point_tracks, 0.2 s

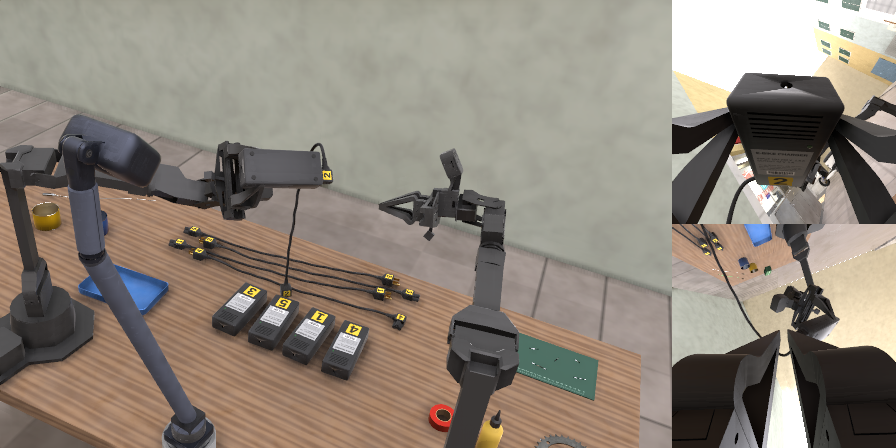R 95 -36 1211, -96 -9 27, -28 24 -93, 7. L -139 -100 1149, 67 -20 -72, 10 98 -18, 65. Camera 1072, 10 -82 -56
0: (447.7, 209.1, 1.179)
1: (385.9, 202.5, 1.224)
2: (383.0, 205.4, 1.199)
10: (222.3, 183.7, 1.235)
11: (260.1, 190.3, 1.142)
12: (256.3, 145.3, 1.157)

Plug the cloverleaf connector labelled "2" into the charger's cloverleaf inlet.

0: (464.0, 218.2, 1.173)
1: (402.9, 209.2, 1.233)
2: (397.0, 216.1, 1.177)
10: (210.8, 153.8, 1.239)
11: (243.6, 168.3, 1.146)
12: (245.4, 125.3, 1.151)
